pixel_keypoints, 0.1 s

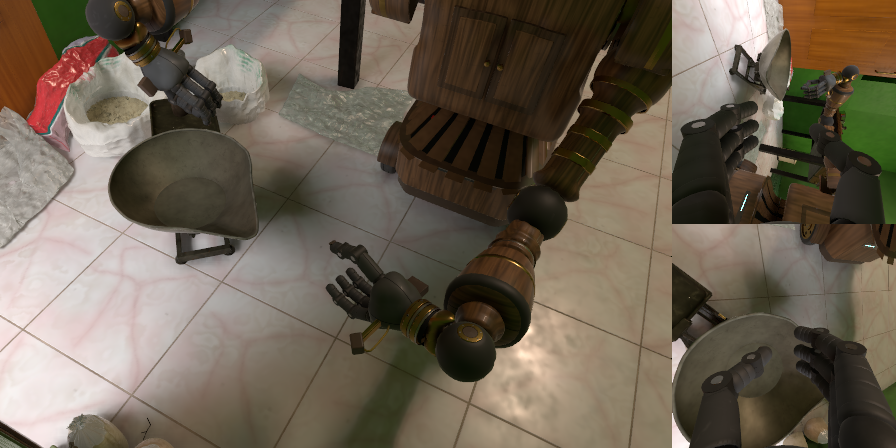R -271 -232 986, 48 52 71, 79 11 -61, 25, tips 0 -23 145, 23 20 147, 0 19 147, -23 21 147. L 9 68 767, -68 -42 60, -12 -74 -66, 59, tips 0 39 145, 23 -38 146, 0 -37 147, -23 -38 146. Camera 967, 4 -63 -77

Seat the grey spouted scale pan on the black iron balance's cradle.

R357284516387341522399341533t500505500i500495500m500494500r500495500 L562621500502534498507588502t500500500i500500500m500500500r500500500
